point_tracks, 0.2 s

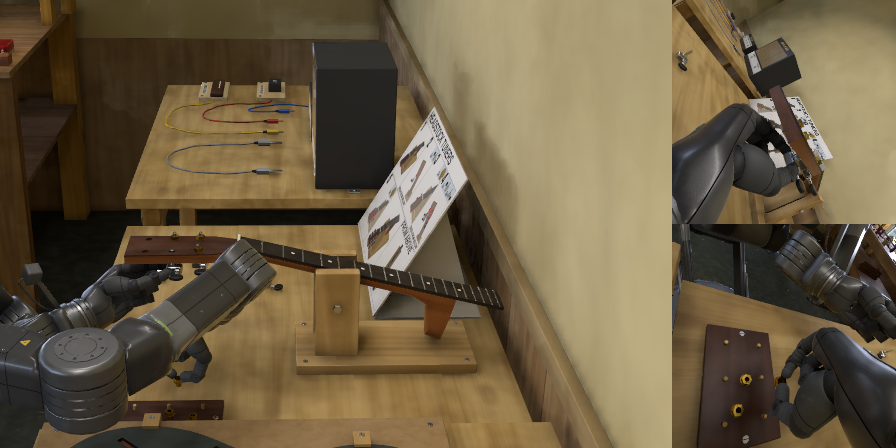R -231 231 1522, -2 92 38, -88 -20 43, 1, tips 18 34 106, 18 57 108, 7 45 63, -10 42 57, -22 41 51. L -266 73 1621, 96 -26 -6, 5 39 -92, 4, tips 16 -34 124, 16 -61 125, 7 -45 63, -11 -43 56, -22 -42 51. Base. Camera 865, 2 -92 -39
0: (175.3, 306.8, 1.476)
1: (184.2, 381.6, 1.517)
2: (172.3, 377.7, 1.526)
3: (0.018, 0.034, 0.106)
4: (0.018, 0.057, 0.108)
5: (0.007, 0.045, 0.063)
6: (-0.010, 0.042, 0.057)
7: (-0.022, 0.041, 0.051)
10: (92.4, 288.8, 1.628)
11: (164.4, 272.7, 1.610)
12: (166.0, 266.1, 1.632)
13: (0.016, -0.034, 0.124)
14: (0.016, -0.061, 0.125)
15: (0.007, -0.045, 0.063)
16: (-0.011, -0.043, 0.056)
17: (-0.022, -0.042, 0.051)
base: (0.000, 0.000, 0.000)

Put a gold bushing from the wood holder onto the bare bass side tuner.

0: (175.5, 267.1, 1.477)
1: (183.3, 343.2, 1.517)
2: (171.6, 340.1, 1.525)
3: (0.019, 0.042, 0.102)
4: (0.020, 0.049, 0.104)
6: (-0.011, 0.043, 0.056)
7: (-0.021, 0.041, 0.051)
10: (91.8, 286.0, 1.626)
11: (163.9, 269.1, 1.610)
12: (165.3, 263.7, 1.628)
13: (0.017, -0.051, 0.118)
14: (0.019, -0.043, 0.118)
16: (-0.010, -0.043, 0.056)
17: (-0.021, -0.042, 0.051)
